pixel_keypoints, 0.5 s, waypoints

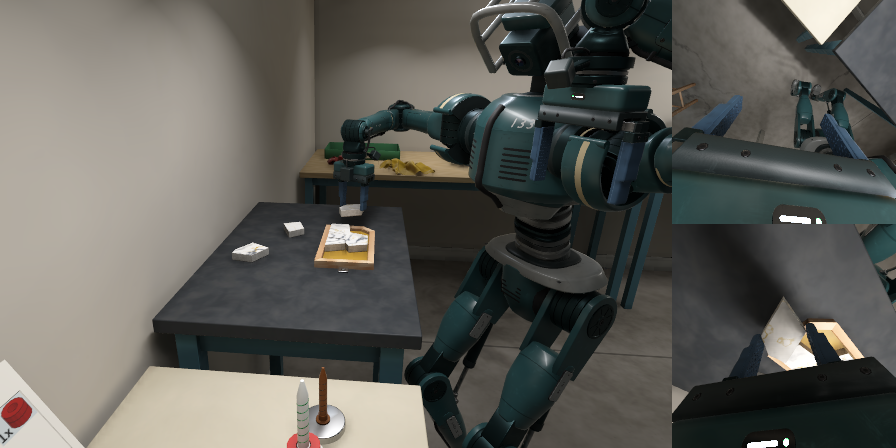R 50 -58 1248, -1 94 34, 81 20 -55, 60. L 310 -55 559, -1 94 34, -37 -32 87, 110. Base. Camera 444, 1 -94 -34

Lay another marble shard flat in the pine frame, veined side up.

R521413466519470476521482456 L756291500 B500500500
